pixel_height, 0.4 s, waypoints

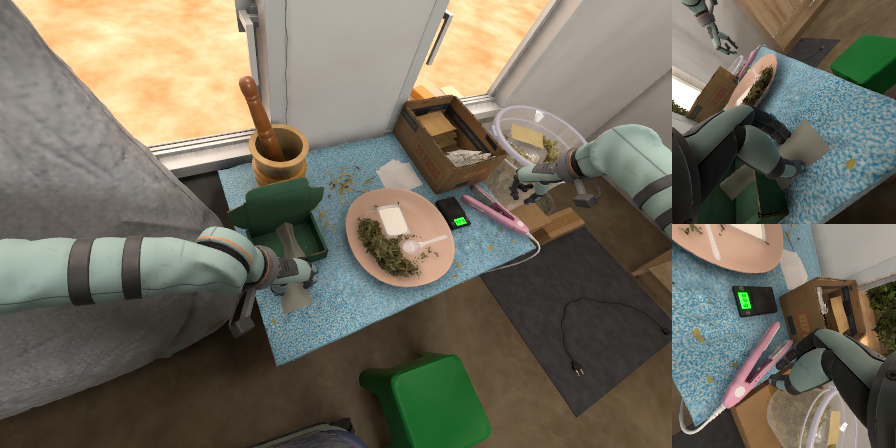R 499 444 371, 38 92 -8, -65 32 69, 3, tips 13 28 104, 13 51 105, 6 37 63. L -1 522 164, 1 100 0, -92 1 -40, 35, tips 13 -14 105, 18 -62 106, 4 -62 105. Base. Head -17 30. Camera 534, 13 85 51, 99 -15 0

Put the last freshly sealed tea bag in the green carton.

R521197090500500499501t500500500i499500501m500500500 L293286011501499501485t500493500i500510499m500508500 B500500500
